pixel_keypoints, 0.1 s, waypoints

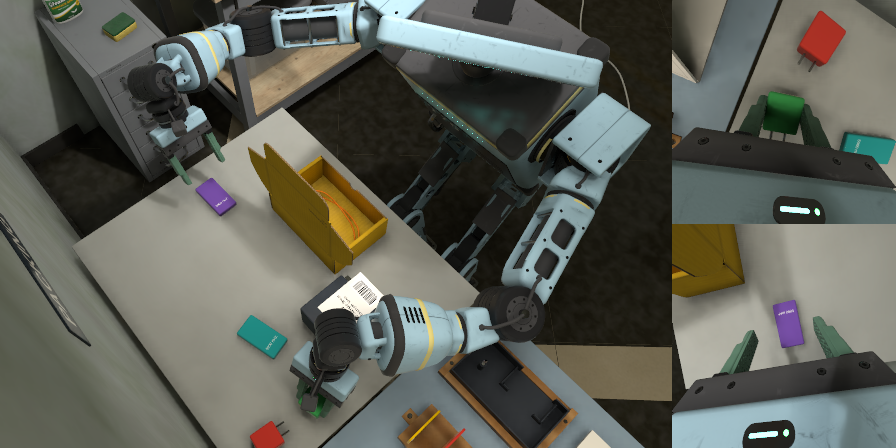R -289 -123 1215, 34 74 58, -74 59 -32, 78. L -41 330 1041, -21 71 67, -81 -51 29, 45. Base. Camera 1116, 0 -47 -88

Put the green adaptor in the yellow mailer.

R339344501385396500349433500 L503676457469712457491745460 B499500500
